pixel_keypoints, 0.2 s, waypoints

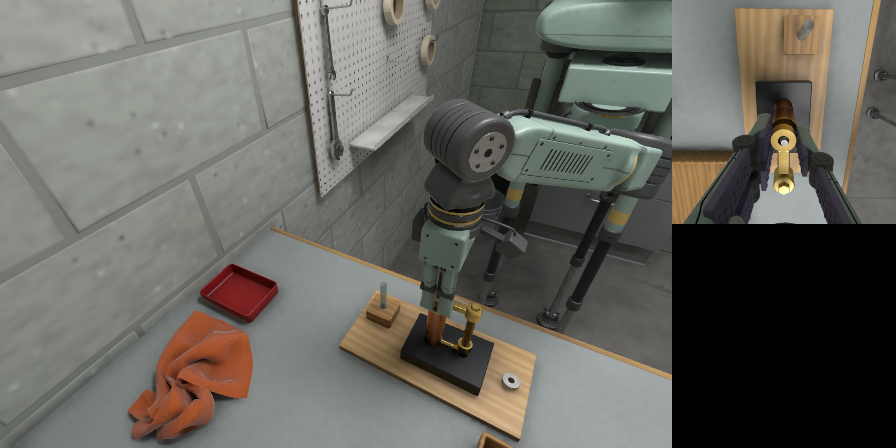R 156 104 509, 8 79 61, 53 -55 64, 22. Base. Camera 559, -7 -79 -61

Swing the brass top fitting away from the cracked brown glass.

R614500486598606495608585481
